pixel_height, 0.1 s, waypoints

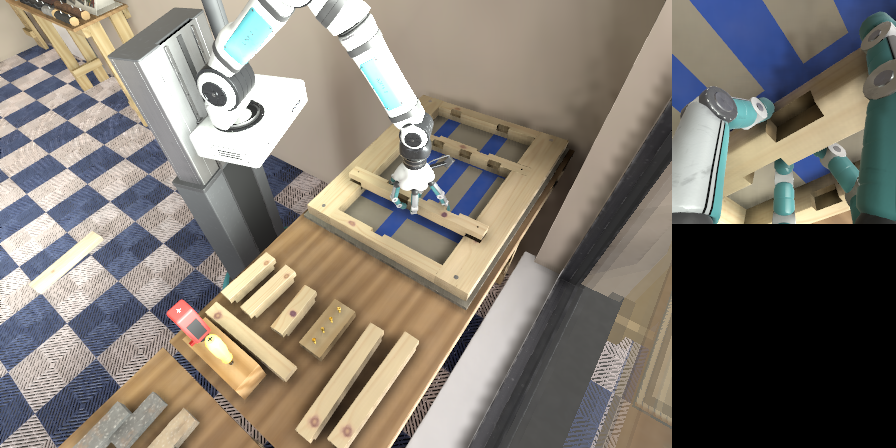R 125 836 747, 0 100 -1, -62 0 -78, 36, tips 0 -27 146, 90 -31 145, 15 21 146, -15 21 146, -90 -30 145. Base. Camera 900, -9 77 63, 99 11 0

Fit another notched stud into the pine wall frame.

R411204053501501500485t500524486i499502501m505479492r497479492l499501500
